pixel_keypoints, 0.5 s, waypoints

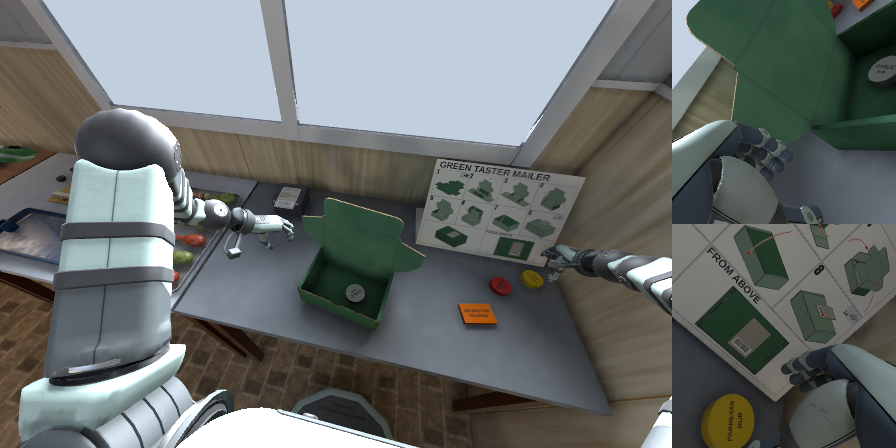R 622 125 687, 2 63 78, 39 -72 57, 79, tips 13 -6 104, 18 85 105, 3 85 105, -10 85 103. L -161 51 676, 13 60 79, -87 44 -19, 45, tips 13 -11 104, 18 -67 105, 3 -68 105, -11 -68 102. Base. Camera 696, 0 -65 -76

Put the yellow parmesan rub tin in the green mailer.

R719551604690596602695564580t500500500i500499500m500499500r500499500 L428486500433533500454517500t500500500i500500500m500500500r500500500 B500500500
